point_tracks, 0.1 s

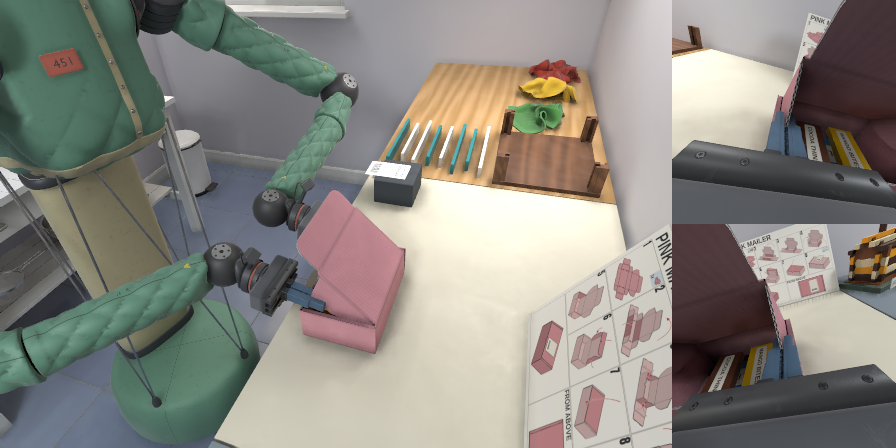R -29 147 809, 92 32 -22, -38 60 -70, 2. L 45 27 958, 93 30 -19, -34 57 -75, 2. Base. Camera 699, -6 -79 -61
0: (262.8, 278.8, 0.834)
1: (321.7, 297.0, 0.816)
2: (317.0, 305.6, 0.801)
10: (305.7, 218.7, 0.980)
11: (353.9, 238.0, 0.949)
12: (356.9, 232.1, 0.966)
base: (0.000, 0.000, 0.000)

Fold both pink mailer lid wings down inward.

0: (262.9, 278.4, 0.834)
1: (323.9, 293.1, 0.823)
2: (314.9, 309.5, 0.793)
10: (305.4, 218.9, 0.981)
11: (353.7, 238.0, 0.951)
12: (356.4, 232.7, 0.966)
